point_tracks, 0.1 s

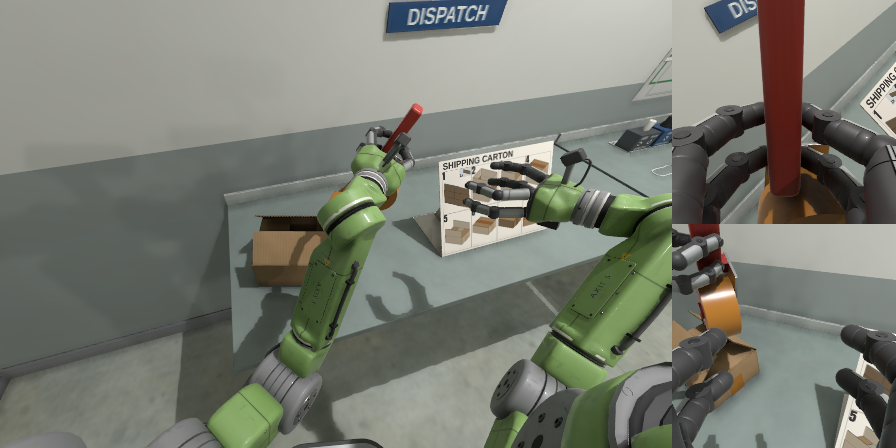R 298 -80 535, -64 -34 69, 75 -47 46, 81, tips 19 -48 147, 18 49 147, -18 48 147, -18 -48 147. L 110 -158 549, 35 -61 71, 81 58 9, 15, tips 19 14 146, 18 -17 146, -18 -15 146, -18 16 146. Base. Camera 692, 0 -70 -72
0: (555.7, 199.9, 0.453)
1: (470.5, 193.7, 0.512)
2: (495.4, 173.2, 0.558)
3: (0.019, -0.048, 0.147)
4: (0.018, 0.049, 0.147)
5: (-0.018, 0.048, 0.147)
6: (-0.018, -0.048, 0.147)
10: (374.0, 173.9, 0.463)
11: (395.5, 151.2, 0.550)
12: (381.8, 140.8, 0.547)
13: (0.019, 0.014, 0.146)
14: (0.018, -0.017, 0.146)
15: (-0.018, -0.015, 0.146)
16: (-0.018, 0.016, 0.146)
base: (0.000, 0.000, 0.000)

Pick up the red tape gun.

0: (555.9, 199.9, 0.452)
1: (470.6, 193.7, 0.512)
2: (495.4, 173.3, 0.558)
4: (0.018, 0.048, 0.147)
10: (380.8, 171.6, 0.463)
11: (391.0, 143.4, 0.550)
12: (381.7, 139.8, 0.549)
13: (0.018, -0.009, 0.134)
14: (0.018, 0.015, 0.129)
15: (-0.018, 0.016, 0.129)
16: (-0.018, -0.018, 0.127)
